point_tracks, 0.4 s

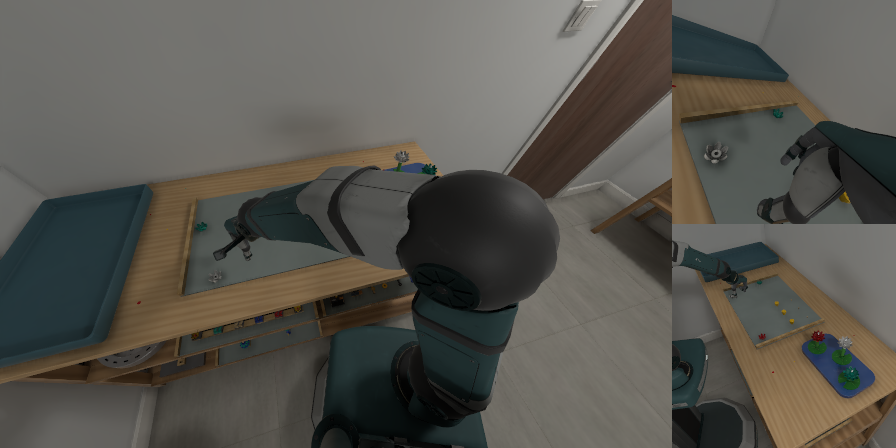R -260 67 618, -14 69 71, -65 -61 46, 33, tips 15 14 125, 15 80 126, 6 43 75. Camera 615, 0 -61 -80
0: (232.8, 216.4, 0.533)
1: (245.3, 253.8, 0.606)
2: (236.7, 241.1, 0.630)
3: (0.015, 0.014, 0.125)
4: (0.015, 0.080, 0.126)
5: (0.006, 0.043, 0.075)

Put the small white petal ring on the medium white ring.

0: (200.2, 235.4, 0.523)
1: (218.2, 270.9, 0.597)
2: (208.2, 259.0, 0.618)
